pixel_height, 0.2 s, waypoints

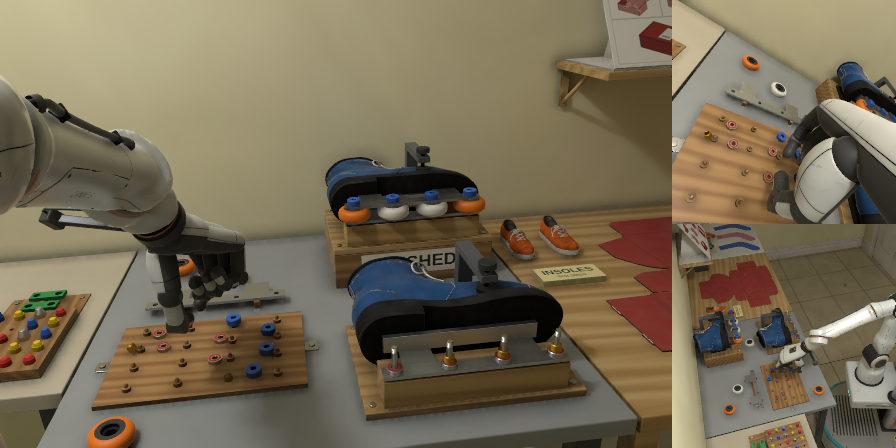R -224 427 703, 2 100 0, 21 0 98, 10, tips 24 44 154, 25 90 156, 9 62 105, -14 58 93, -30 55 85. Base. Camera 516, -2 38 93, 100 5 0

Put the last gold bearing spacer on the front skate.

R166326069501488502501t500500500i499500500m500500500r500500499l500500500
